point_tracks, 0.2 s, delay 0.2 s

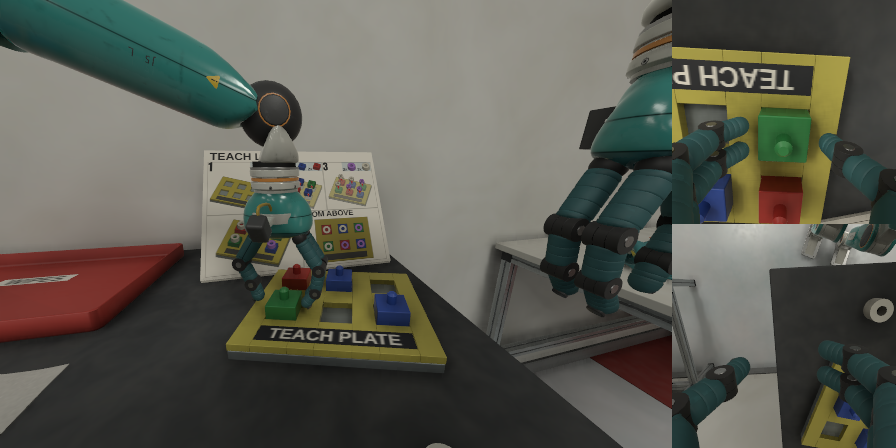R 225 45 179, -2 96 26, -97 5 -23, 56, tips 0 -37 145, 12 36 147, -12 35 147. L -76 99 326, 0 97 26, -100 -2 7, 57, tips 0 38 145, 12 -36 146, -12 -37 147. Base. Head 5 15. Camera 235, 0 -97 -26
0: (679.6, 115.6, 0.148)
1: (646.9, 274.3, 0.188)
2: (582.5, 284.1, 0.171)
3: (0.000, -0.037, 0.145)
4: (0.012, 0.036, 0.147)
5: (-0.012, 0.035, 0.147)
10: (276.8, 210.0, 0.295)
11: (256.6, 289.8, 0.329)
12: (308.7, 292.0, 0.323)
13: (0.000, 0.038, 0.145)
14: (0.012, -0.036, 0.146)
15: (-0.012, -0.037, 0.147)
base: (0.000, 0.000, 0.000)
head: (0.088, 0.262)

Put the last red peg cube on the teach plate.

0: (680.2, 115.2, 0.147)
1: (647.3, 274.3, 0.188)
2: (582.7, 284.1, 0.170)
5: (-0.012, 0.036, 0.147)
10: (258.9, 165.6, 0.267)
11: (238.2, 257.9, 0.301)
12: (296.4, 260.0, 0.294)
13: (0.000, 0.039, 0.145)
14: (0.012, -0.038, 0.146)
15: (-0.012, -0.038, 0.147)
